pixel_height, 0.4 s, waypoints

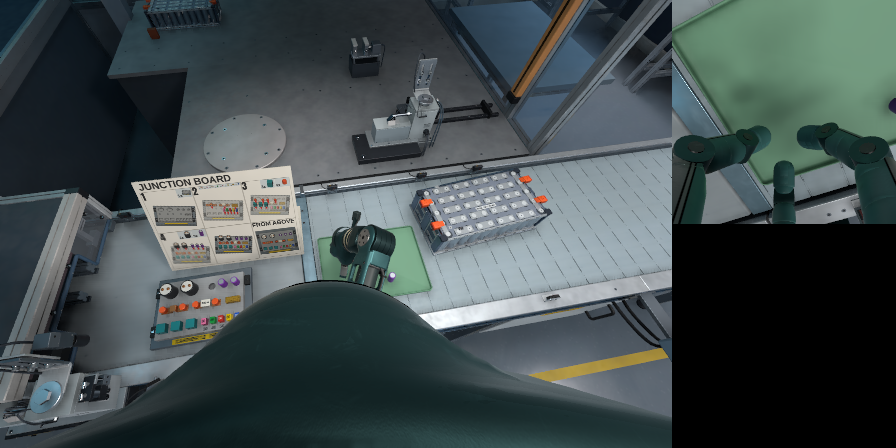R 32 769 309, -1 100 -1, 72 0 -70, 27, tips 0 -21 152, 19 11 153, -19 11 152. Base. Camera 855, 0 87 50, 100 0 0

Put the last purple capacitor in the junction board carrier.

R377267085500546498501i500501500m500500500 B500500500
